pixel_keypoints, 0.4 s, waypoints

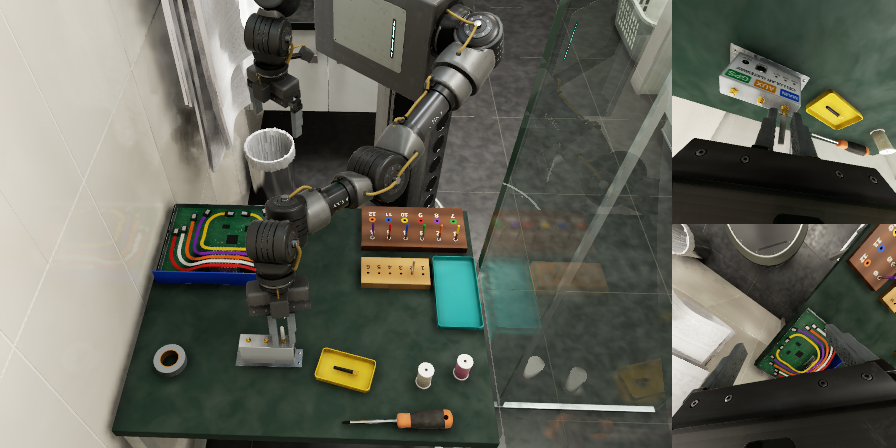R -129 -229 1277, 0 63 77, 75 51 -42, 110. L -99 213 1102, 5 88 47, 99 -11 9, 20. Camera 1077, 0 -63 -77

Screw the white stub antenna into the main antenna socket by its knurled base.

R436274500 L432590498457660505437673497
